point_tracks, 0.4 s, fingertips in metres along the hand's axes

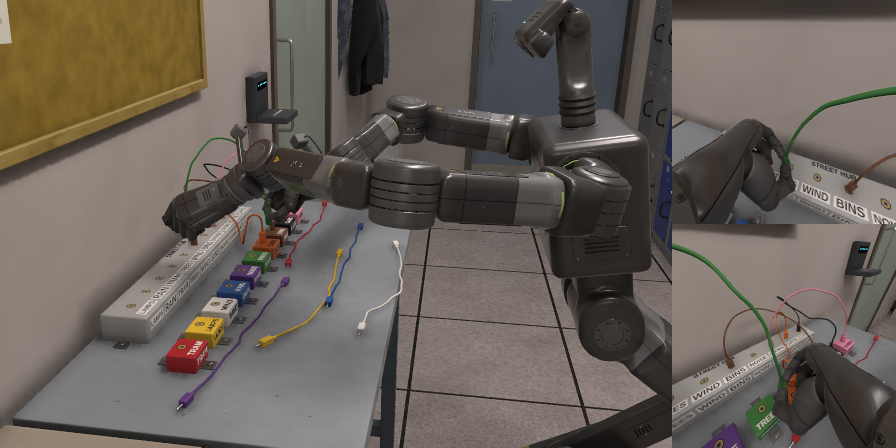R -141 -11 1446, -59 80 8, -38 -37 85, 2, tips 18 34 107, 19 56 108, 6 45 63, -10 42 56, -22 42 51. L -278 11 1306, -34 58 74, 87 -10 47, 2, tips 17 -34 107, 18 -56 109, 6 -45 63, -10 -42 56, -22 -42 51. Base. Camera 1376, 1 -95 -32
0: (300.7, 170.5, 1.437)
1: (267.9, 219.5, 1.437)
2: (264.8, 215.7, 1.455)
3 thumb: (0.018, 0.034, 0.107)
4 index: (0.019, 0.056, 0.108)
5 middle: (0.006, 0.045, 0.063)
6 ring: (-0.010, 0.042, 0.056)
7 little: (-0.022, 0.042, 0.051)
10: (198.0, 188.8, 1.217)
11: (191.3, 228.2, 1.311)
12: (179.8, 229.4, 1.301)
13 thumb: (0.017, -0.034, 0.107)
14 index: (0.018, -0.056, 0.109)
15 middle: (0.006, -0.045, 0.063)
16 ring: (-0.010, -0.042, 0.056)
17 little: (-0.022, -0.042, 0.051)
base: (0.000, 0.000, 0.000)

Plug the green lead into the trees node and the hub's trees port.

0: (288.0, 190.9, 1.423)
1: (251.5, 238.0, 1.420)
2: (249.1, 234.5, 1.437)
3 thumb: (0.020, 0.054, 0.094)
4 index: (0.023, 0.037, 0.094)
6 ring: (-0.011, 0.042, 0.056)
7 little: (-0.022, 0.042, 0.050)
10: (180.6, 213.2, 1.227)
11: (173.4, 246.0, 1.325)
12: (162.9, 247.5, 1.315)
13 thumb: (0.020, -0.055, 0.094)
14 index: (0.024, -0.036, 0.093)
16 ring: (-0.011, -0.043, 0.056)
